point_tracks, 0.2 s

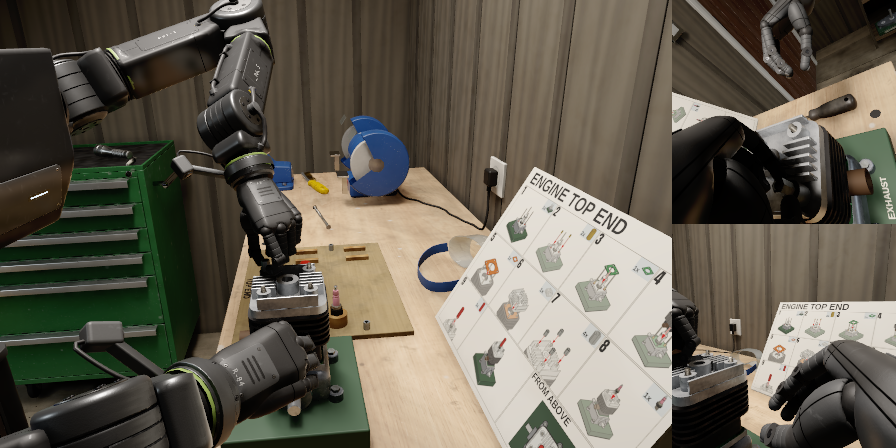R -63 130 476, -2 31 95, 85 -49 18, 11, tips 13 27 105, 18 51 105, 3 51 105, -10 52 102, -23 53 92. L -90 60 633, 2 93 37, -58 -29 76, 7, tips 15 -25 90, 15 -53 91, 5 -37 60, -8 -35 53, -18 -32 47. Base. Camera 462, -4 -94 -35
0: (253.0, 347.8, 0.362)
1: (256.2, 364.6, 0.473)
2: (283.9, 347.7, 0.479)
3: (0.013, 0.027, 0.105)
4: (0.018, 0.051, 0.105)
5: (0.003, 0.051, 0.105)
6: (-0.010, 0.052, 0.102)
7: (-0.023, 0.053, 0.092)
10: (259.2, 180.4, 0.589)
11: (261.0, 265.6, 0.643)
12: (270.9, 273.2, 0.623)
13: (0.015, -0.025, 0.090)
14: (0.015, -0.053, 0.091)
15: (0.005, -0.037, 0.060)
16: (-0.008, -0.035, 0.053)
17: (-0.018, -0.032, 0.047)
base: (0.000, 0.000, 0.000)

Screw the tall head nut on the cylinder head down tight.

0: (253.5, 347.0, 0.363)
1: (256.6, 364.2, 0.474)
2: (284.3, 347.3, 0.479)
4: (0.018, 0.051, 0.106)
6: (-0.010, 0.051, 0.102)
7: (-0.023, 0.054, 0.092)
10: (259.8, 178.7, 0.591)
11: (258.0, 266.8, 0.637)
12: (277.2, 269.2, 0.629)
13: (0.015, -0.026, 0.090)
14: (0.014, -0.053, 0.091)
15: (0.005, -0.037, 0.062)
16: (-0.008, -0.035, 0.055)
17: (-0.017, -0.033, 0.049)
